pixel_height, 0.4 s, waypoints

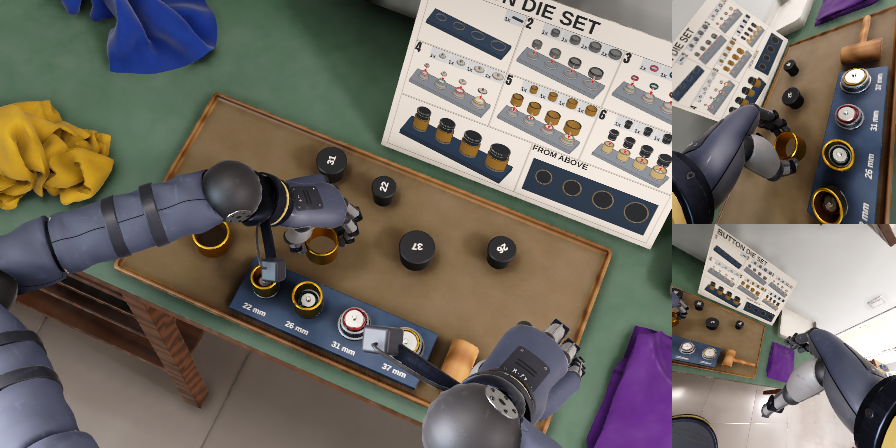R 155 925 245, 0 100 0, 65 0 76, 96, tips 15 -12 123, 21 106 124, 4 106 125, -13 107 122, -28 104 102. L -24 1241 527, 0 100 0, -94 0 -33, 41, tips 15 -19 124, 24 -74 125, 7 -74 125, -9 -40 60, -21 -39 55. Camera 1321, 0 91 41, 100 0 0

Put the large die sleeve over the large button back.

R500382397 L347285105499501500486t501486498i499508499m500507498r499499497l500499498
